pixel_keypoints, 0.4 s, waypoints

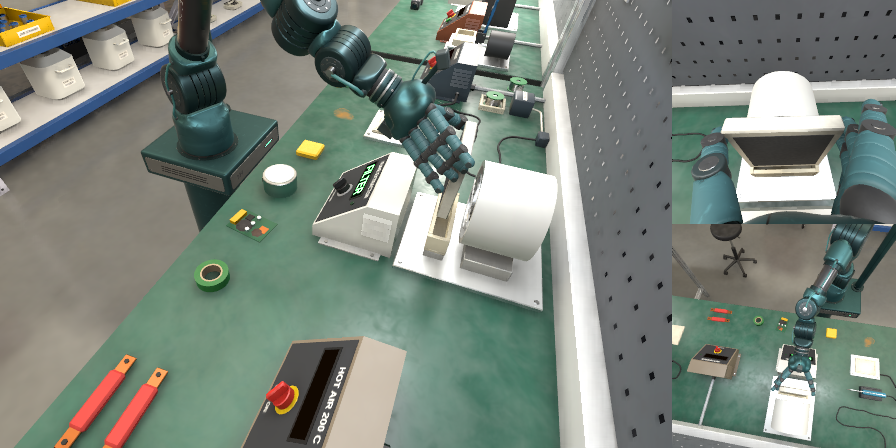R 213 -135 655, 82 57 13, -36 66 -66, 126, tips 0 -74 145, 35 88 141, 12 71 147, -12 70 148, -35 87 141. Camera 593, 4 -70 -71

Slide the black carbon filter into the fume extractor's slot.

R566344538624375528613436547t500528507i500501499m500478505r500477505l500501500
